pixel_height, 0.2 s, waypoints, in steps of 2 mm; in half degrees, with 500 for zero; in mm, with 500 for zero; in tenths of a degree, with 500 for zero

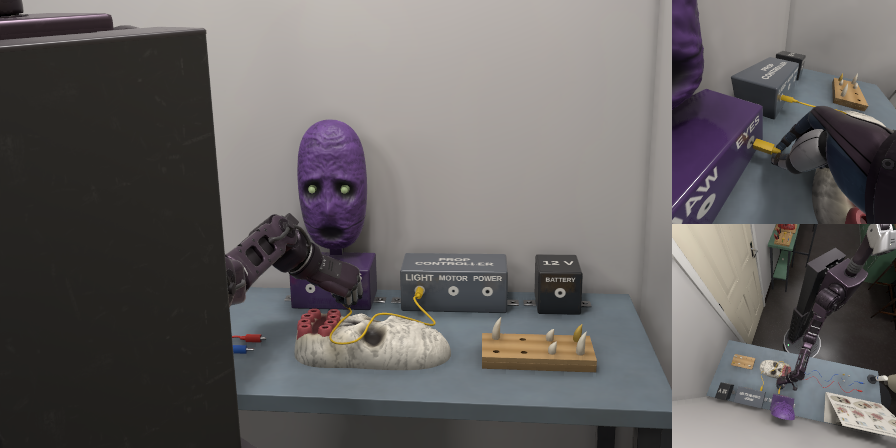R -7 546 1387, 10 84 53, 98 0 -18, 0, tips 12 31 105, 13 48 106, 5 37 62, -8 34 56, -18 33 50. Base. Camera 1390, -1 28 96, 100 5 0

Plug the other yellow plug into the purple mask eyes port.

R344293423500500500501t500508500i500499499m500500500r500500500l500500500 B500500500
